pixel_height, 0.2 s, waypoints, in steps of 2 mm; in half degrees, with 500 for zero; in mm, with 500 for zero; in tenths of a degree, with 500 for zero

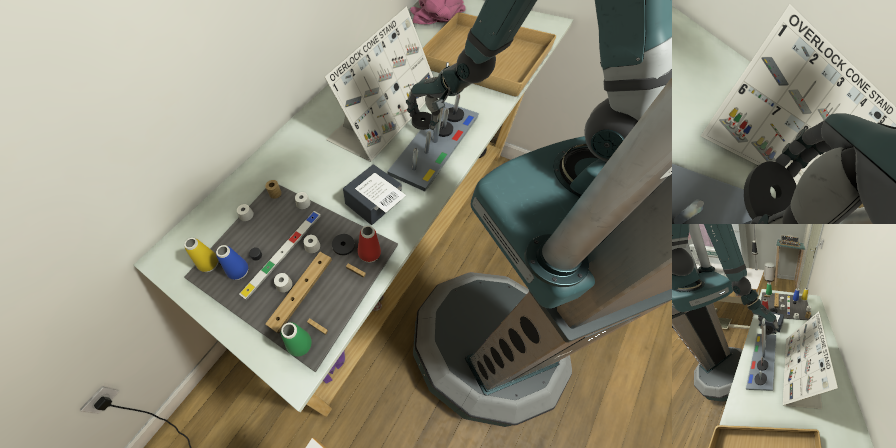R 156 673 760, -1 100 1, -58 -1 82, 54, tips 15 10 124, 21 79 125, 4 79 125. Base. Camera 1636, -10 83 54, 99 11 0

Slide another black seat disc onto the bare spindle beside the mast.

R428120471501506499485t500503500i500499500m500499500 B500500500
